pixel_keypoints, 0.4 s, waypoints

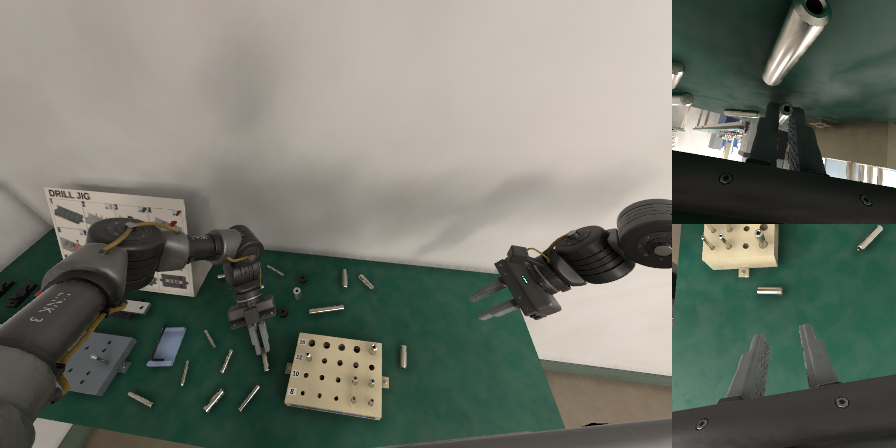R 305 173 544, -58 59 57, -8 -73 68, 30. L -190 319 665, 26 97 -1, 94 -25 23, 11. Base. Camera 725, 0 -68 -73

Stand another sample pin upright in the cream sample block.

R700581499 L411602368436669387428672404 B500500500
